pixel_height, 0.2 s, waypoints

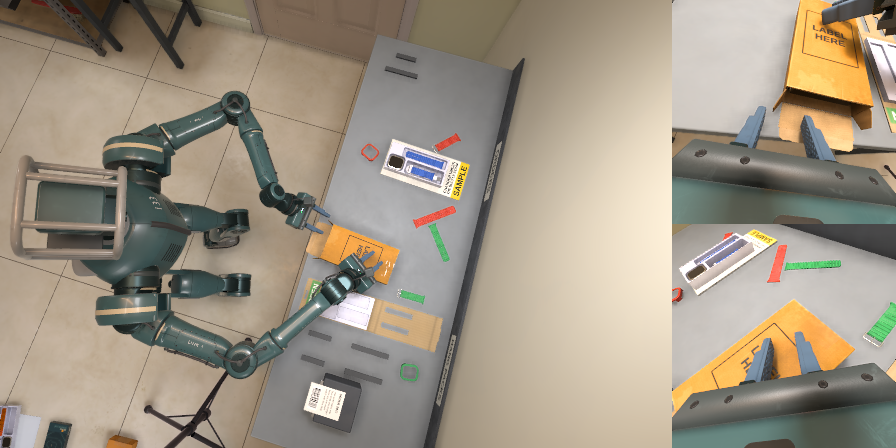R 124 1187 105, 62 62 49, 62 0 -79, 31. L -44 1226 230, 71 64 -29, -37 -1 -93, 50. Base. Camera 1243, 0 98 18, 100 0 0

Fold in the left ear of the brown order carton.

R373259039498500503500 L325225016500500500500 B500500500
